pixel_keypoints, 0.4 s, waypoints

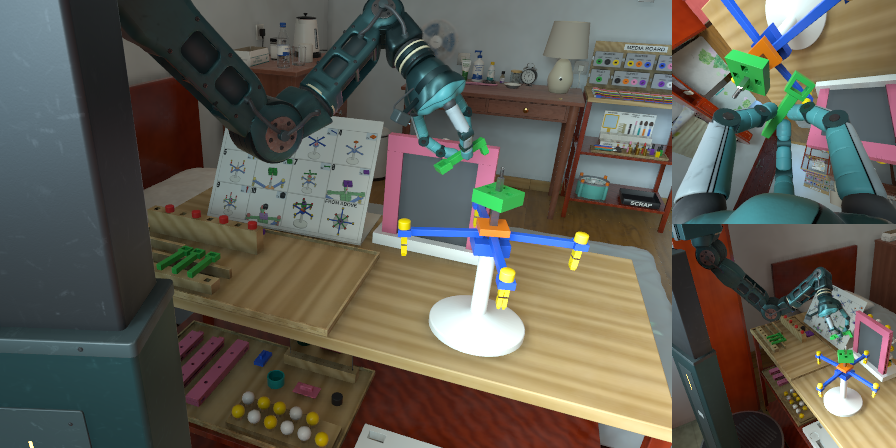R 208 -125 859, 49 76 42, -26 -33 91, 12, tips 0 -17 152, 11 6 150, -11 6 150. Base. Camera 1340, 3 -91 -42

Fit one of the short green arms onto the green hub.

R658261398664386402653383390t500511495i500493498m498496500 B500500500
